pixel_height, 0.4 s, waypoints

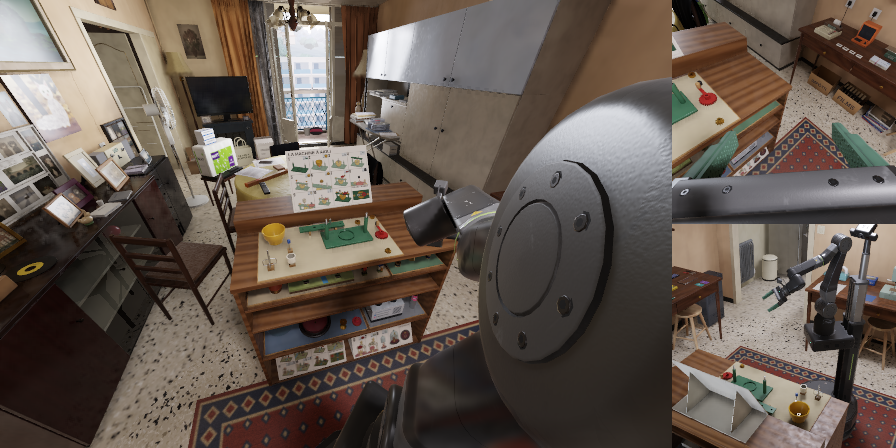R 284 367 501, 50 57 66, 86 -23 -46, 110. Base. Camera 687, 0 57 82, 100 0 0

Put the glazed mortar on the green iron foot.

R428237305497526533500 B500500501
